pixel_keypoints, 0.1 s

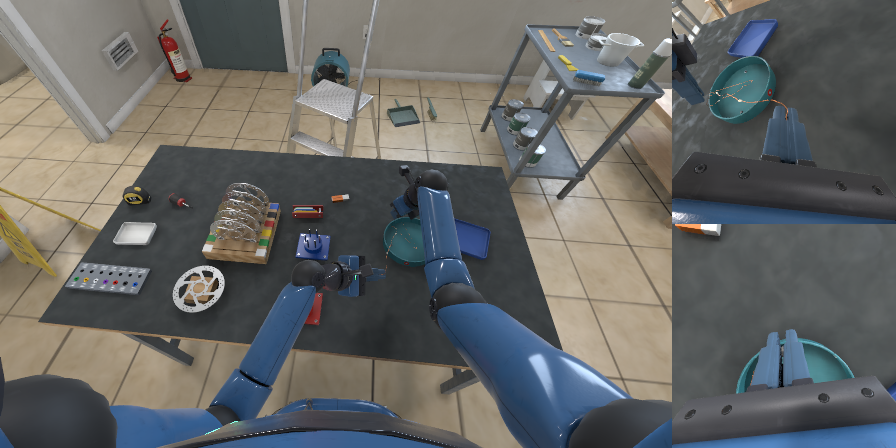R 195 -35 951, -19 28 94, 86 -41 30, 8. L 113 132 786, 77 7 63, -1 99 -10, 2. Base. Camera 1611, 0 -59 -81

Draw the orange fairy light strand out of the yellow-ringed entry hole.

R574459504555480506560477503 L507575501542576501542569500 B500500500
